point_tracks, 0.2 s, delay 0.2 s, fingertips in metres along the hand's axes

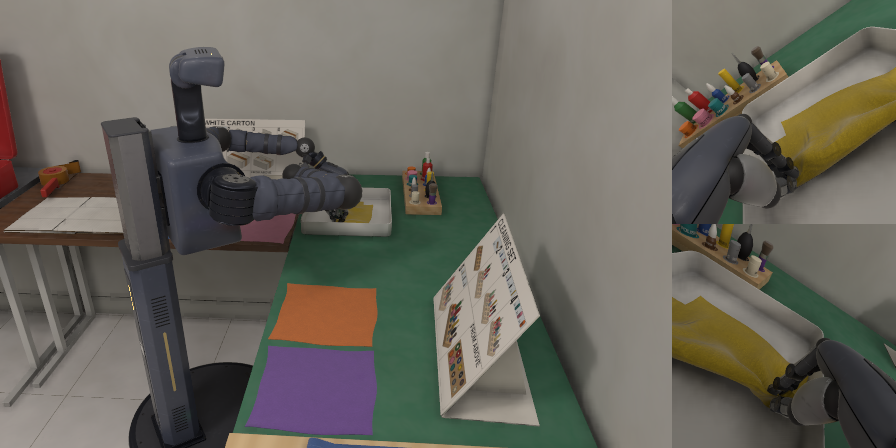R 4 -16 1829, 18 81 55, 98 -11 -15, 0, tips 14 37 126, 25 49 125, 7 54 127, -10 43 56, -22 42 50. L 18 -101 2001, 15 94 31, -98 11 15, 0, tips 12 -35 125, 21 -42 123, 5 -47 123, -10 -43 56, -22 -42 51. Base. Camera 842, -1 -89 -45
0: (329.8, 188.1, 1.762)
1: (333.4, 218.7, 1.830)
2: (339.2, 218.0, 1.827)
3 thumb: (0.014, 0.037, 0.126)
4 index: (0.025, 0.049, 0.125)
5 middle: (0.007, 0.054, 0.127)
6 ring: (-0.010, 0.043, 0.056)
7 little: (-0.022, 0.042, 0.050)
10: (335.0, 163.8, 1.964)
11: (337.3, 195.8, 2.003)
12: (342.7, 195.1, 2.000)
13 thumb: (0.012, -0.035, 0.125)
14 index: (0.021, -0.042, 0.123)
15 middle: (0.005, -0.047, 0.123)
16 ring: (-0.010, -0.043, 0.056)
17 little: (-0.022, -0.042, 0.051)
base: (0.000, 0.000, 0.000)

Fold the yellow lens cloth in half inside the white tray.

0: (329.7, 188.1, 1.762)
1: (333.2, 218.8, 1.830)
2: (339.1, 218.1, 1.827)
3 thumb: (0.016, 0.052, 0.122)
4 index: (0.023, 0.044, 0.123)
5 middle: (0.006, 0.047, 0.124)
6 ring: (-0.011, 0.043, 0.056)
10: (334.8, 163.7, 1.964)
11: (336.5, 195.8, 2.003)
12: (343.1, 195.0, 1.999)
13 thumb: (0.012, -0.020, 0.124)
14 index: (0.021, -0.039, 0.121)
15 middle: (0.005, -0.044, 0.121)
17 little: (-0.021, -0.041, 0.051)
